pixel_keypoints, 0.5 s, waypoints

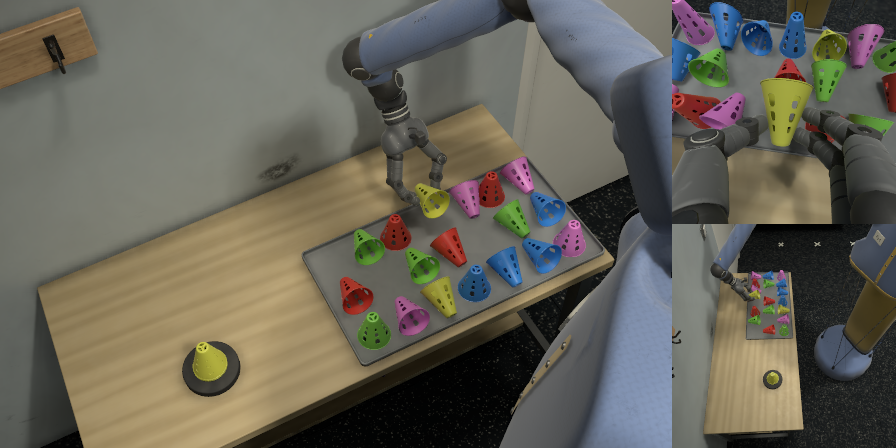R 200 -78 1859, 35 86 36, -86 45 -24, 36, tips 0 -31 176, 15 32 178, -15 23 177. Base. Camera 1570, -8 -59 -80

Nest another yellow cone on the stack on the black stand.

R568374497592438495577450497t500508498i500493498m500494498 B500500500
